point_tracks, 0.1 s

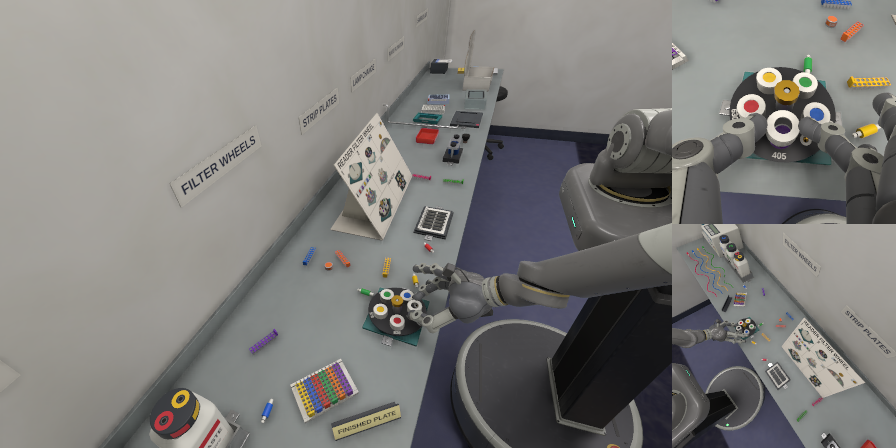R 201 197 806, -66 31 68, 38 -65 66, 31, tips 0 -29 175, 30 95 176, 0 25 178, -30 94 176. Camera 744, -9 -78 -62
0: (463.4, 296.0, 0.725)
1: (415.4, 312.4, 0.789)
2: (419.8, 295.6, 0.823)
3: (0.000, -0.029, 0.175)
4: (0.030, 0.095, 0.176)
5: (0.000, 0.025, 0.178)
6: (-0.030, 0.094, 0.176)

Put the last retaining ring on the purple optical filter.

0: (463.5, 295.7, 0.724)
1: (416.2, 309.7, 0.794)
2: (419.3, 297.8, 0.818)
3: (0.000, -0.025, 0.174)
4: (0.030, 0.100, 0.173)
5: (0.000, 0.018, 0.176)
6: (-0.030, 0.100, 0.173)
